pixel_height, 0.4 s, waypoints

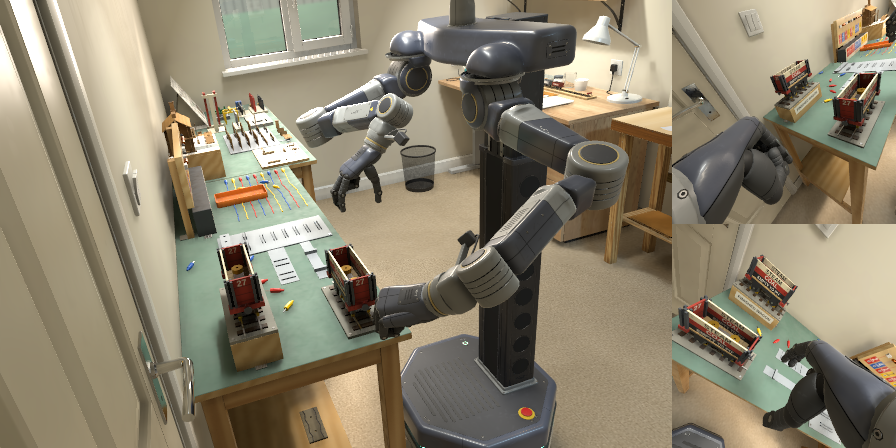R 2 518 1192, 0 100 0, -96 0 -29, 80, tips 15 -1 125, 23 95 125, 7 95 125, -10 40 66, -21 39 60. L 41 573 752, -13 92 37, 95 23 -23, 0, tips 21 -44 81, 17 -48 125, 6 -44 74, -10 -40 66, -22 -39 60. Base. Camera 719, -5 43 90, 99 11 0

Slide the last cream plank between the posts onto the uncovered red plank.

R359200201501500500499t500500500i500501500m500499501r500500500l500500500 L394325146t500500500i500500500m500500500r501500500l500500500 B500500500
